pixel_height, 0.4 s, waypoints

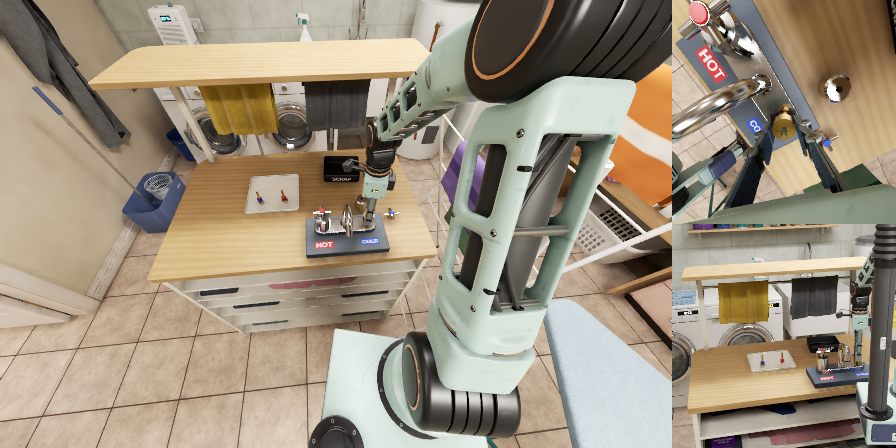R 106 557 459, 0 100 0, 17 0 99, 34. Camera 645, 0 80 60, 100 0 0

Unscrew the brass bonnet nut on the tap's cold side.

R368214088500388500466
